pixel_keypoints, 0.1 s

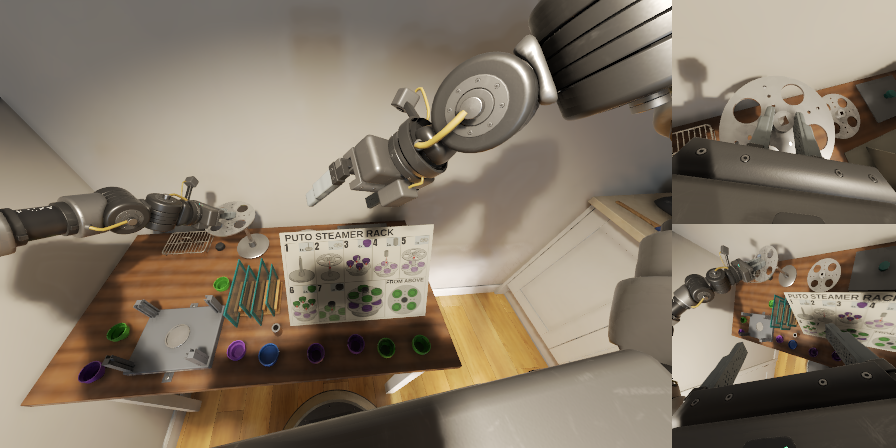R 16 -40 358, -56 31 77, 80 -2 60, 110. L -357 -36 738, 31 -4 95, 91 31 -28, 27. Base. Camera 1536, 0 -68 -73

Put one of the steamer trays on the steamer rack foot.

R568402498 L369484543405488533397483532
